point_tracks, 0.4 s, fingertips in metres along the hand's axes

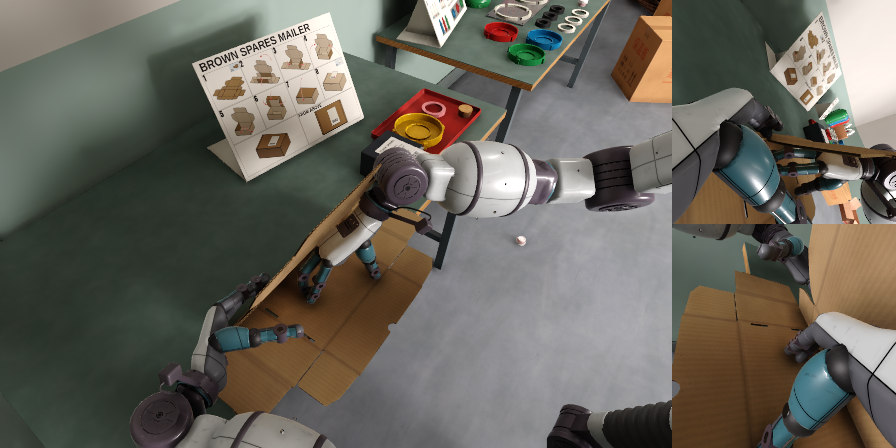R 13 119 895, 0 73 68, -93 25 -28, 119, tips 21 -15 151, 30 130 154, 6 129 154. L -104 142 772, 87 -35 34, 48 46 -75, 119, tips 21 14 152, 30 -129 154, 7 -130 154. Base. Camera 1540, 0 -68 -74
0: (342.5, 240.0, 0.813)
1: (372.7, 272.4, 0.914)
2: (309.1, 292.1, 0.876)
3 thumb: (0.021, -0.015, 0.151)
4 index: (0.030, 0.130, 0.154)
5 middle: (0.006, 0.129, 0.154)
10: (208.8, 334.7, 0.730)
11: (291.8, 330.2, 0.720)
12: (261.4, 282.5, 0.824)
13 thumb: (0.021, 0.014, 0.152)
14 index: (0.030, -0.129, 0.154)
15 middle: (0.007, -0.130, 0.154)
base: (0.000, 0.000, 0.000)

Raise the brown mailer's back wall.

0: (340.4, 245.8, 0.820)
1: (373.6, 274.5, 0.921)
2: (310.7, 296.6, 0.888)
3 thumb: (0.022, -0.015, 0.152)
5 middle: (0.004, 0.136, 0.155)
10: (204.6, 331.0, 0.736)
11: (285.9, 322.7, 0.721)
12: (257.6, 280.4, 0.831)
13 thumb: (0.021, 0.013, 0.152)
15 middle: (0.005, -0.124, 0.155)
